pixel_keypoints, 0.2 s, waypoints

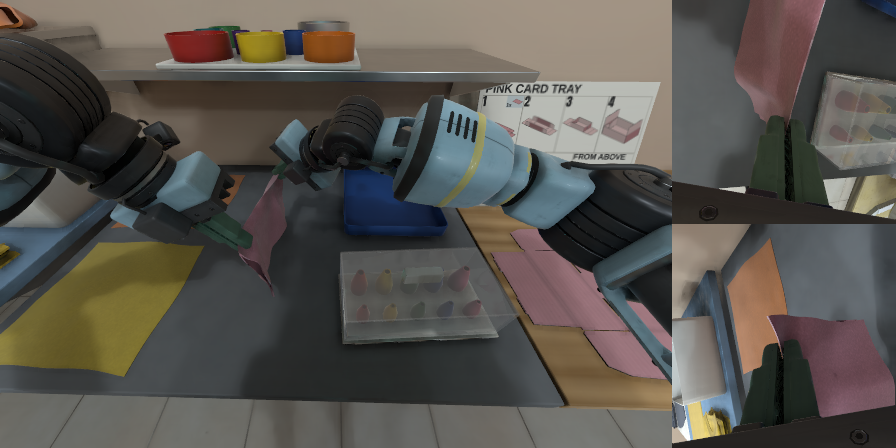R -112 -107 456, -65 6 75, 64 57 51, 3. L -135 23 315, 41 53 75, 91 -28 -30, 2. Base. Head 2 44. Camera 393, 0 -72 -70

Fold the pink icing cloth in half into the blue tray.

R486393560445404534454419542 L328429580419499550406509557 B500500500
